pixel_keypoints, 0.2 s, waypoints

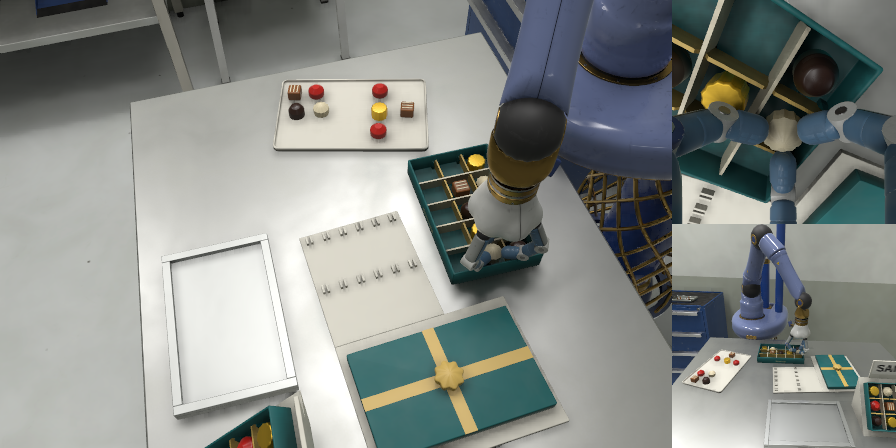R 220 41 853, 5 57 82, 23 79 -57, 21, tips 0 -20 132, 16 9 133, -15 8 132. Camera 1657, -6 -58 -82

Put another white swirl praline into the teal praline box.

R669464500649521501661561498t500497500i503502500m497502500
